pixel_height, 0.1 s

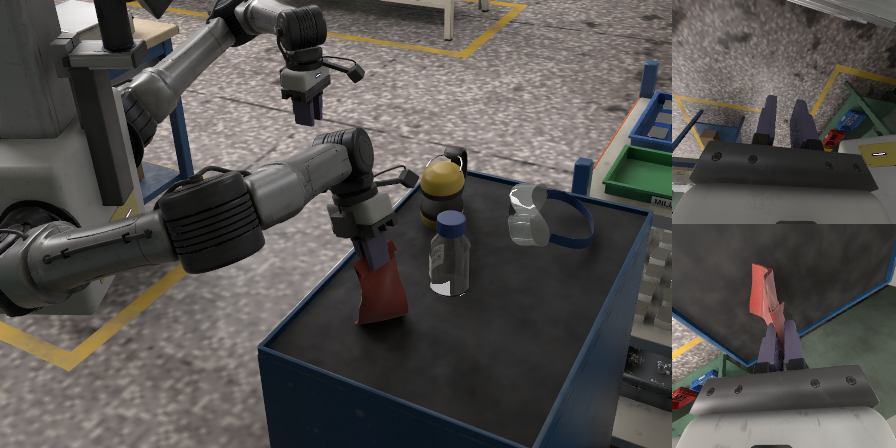R 21 726 1022, 24 94 -24, 67 -33 -66, 7. L -88 658 1407, 0 100 0, -48 0 -88, 20. Base. Camera 863, -3 54 84, 100 5 0

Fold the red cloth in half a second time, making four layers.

R367245155515500515499 L308115205500500500500 B500500500
